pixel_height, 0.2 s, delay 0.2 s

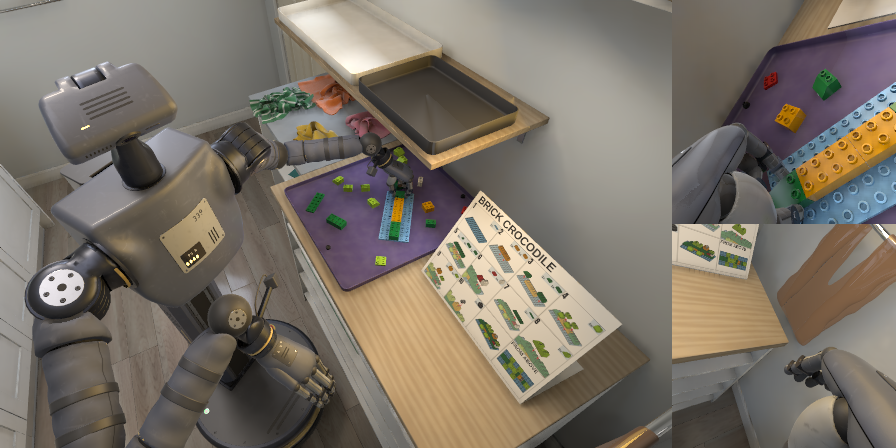R -119 772 297, 0 100 0, 92 0 -40, 96, tips 15 -12 123, 21 106 124, 4 106 125, -13 107 122, -28 104 102. L 156 946 981, 1 100 1, -98 1 20, 14, tips 14 -26 124, 15 -66 125, 7 -45 62, -10 -42 56, -22 -42 51. Base. Camera 976, -5 74 67, 100 7 0

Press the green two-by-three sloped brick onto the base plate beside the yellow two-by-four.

R305373204500500500500 L399197013500500501486t505461482i508538481m500500500r500500500l500500500 B500500500
